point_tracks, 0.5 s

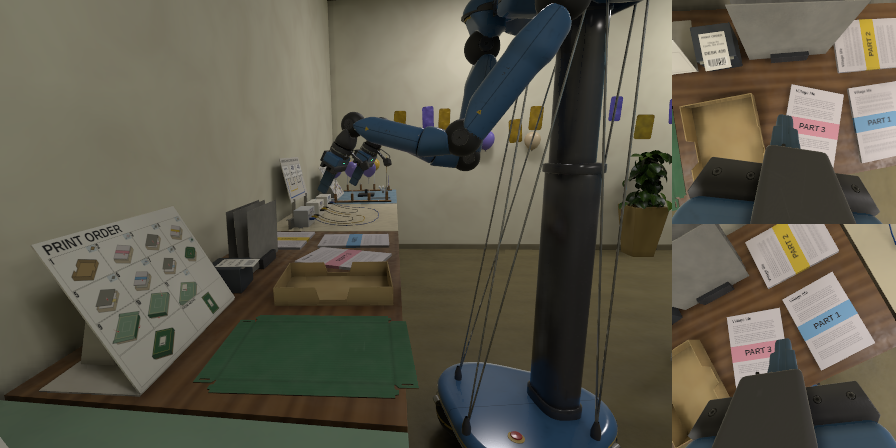R 69 -163 1430, -42 82 38, 43 -19 88, 0. L -42 -115 1204, -42 82 39, 43 -19 88, 0. Base. Camera 395, -4 -98 -19
0: (367.2, 152.5, 1.383)
1: (352.0, 180.7, 1.421)
2: (354.0, 180.2, 1.438)
10: (338.0, 154.5, 1.158)
11: (323.6, 187.2, 1.213)
12: (320.7, 187.9, 1.195)
base: (0.000, 0.000, 0.000)

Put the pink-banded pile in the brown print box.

0: (368.0, 164.2, 1.394)
1: (352.8, 191.9, 1.431)
2: (354.8, 191.3, 1.449)
10: (339.3, 168.3, 1.169)
11: (324.9, 200.1, 1.223)
12: (322.0, 201.0, 1.206)
base: (-0.001, 0.000, -0.001)
